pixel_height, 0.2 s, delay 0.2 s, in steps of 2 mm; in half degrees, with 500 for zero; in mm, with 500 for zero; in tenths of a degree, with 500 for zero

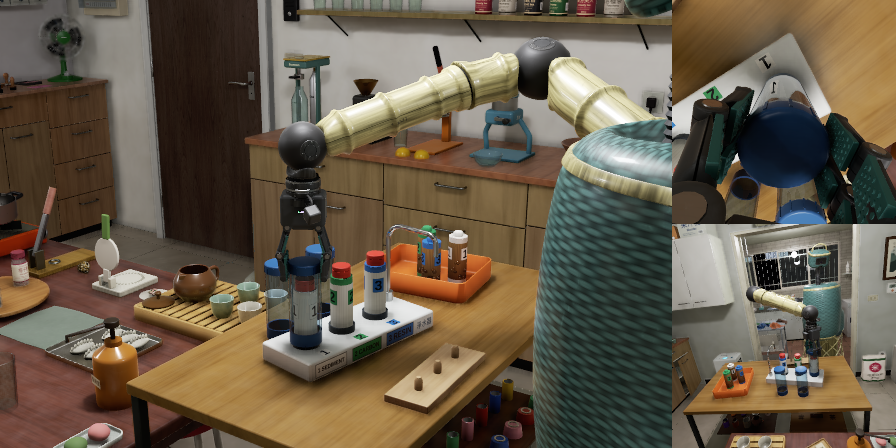R -63 533 1451, -1 100 -1, -100 -1 4, 60. Base. Camera 1616, 0 29 96, 100 1 0

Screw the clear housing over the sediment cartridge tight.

R305268541500597498490 B500500500
